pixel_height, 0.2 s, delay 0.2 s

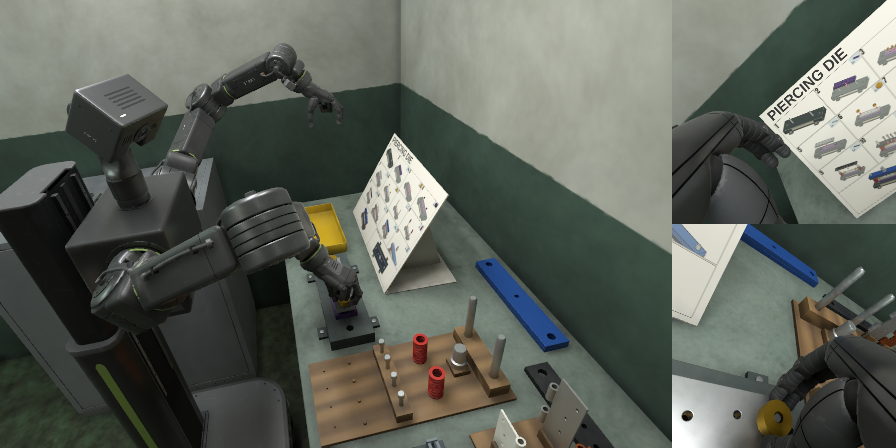R -36 611 639, 0 100 0, 96 0 -30, 24, tips 9 20 104, 18 56 106, 5 57 106, -8 36 47, -18 35 43. L -62 346 1080, 0 100 0, -98 0 -19, 65, tips 13 0 104, 20 -78 105, 5 -78 105, -8 -34 56, -18 -33 50. Base. Camera 680, -5 54 84, 100 9 0

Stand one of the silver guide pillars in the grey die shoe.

R343294078500500500515t503493500i501509500m500509499r500499504l500498505 L324122334500500500501t500501500i500499500m500500500r500500499l500500499 B500500500
